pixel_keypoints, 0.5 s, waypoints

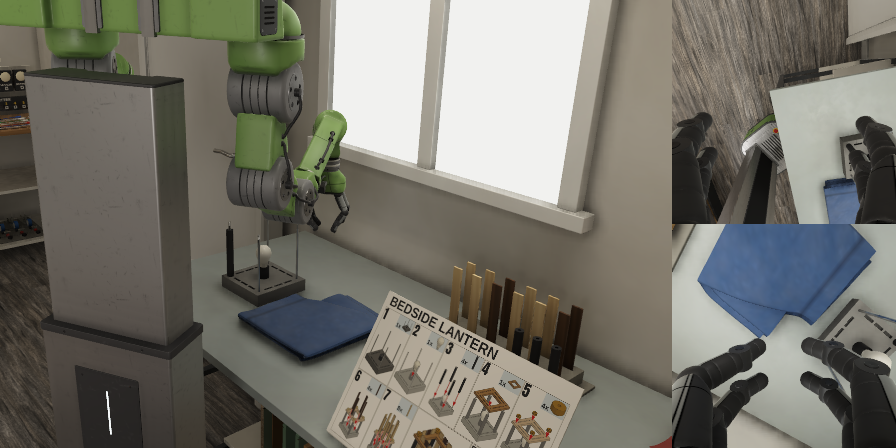R -26 0 1710, -4 94 35, -99 -10 14, 32, tips 19 -24 146, 18 24 146, -18 24 147, -18 -24 146. L -591 -169 1829, -3 94 34, 87 -14 47, 126, tips 18 74 147, 18 -74 147, -18 -74 147, -18 74 147. Base. Camera 826, 4 -94 -34

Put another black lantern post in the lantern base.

R563457440568525448551528434i500500500m500500499r500500500 L284344500314404500261412500 B500500500
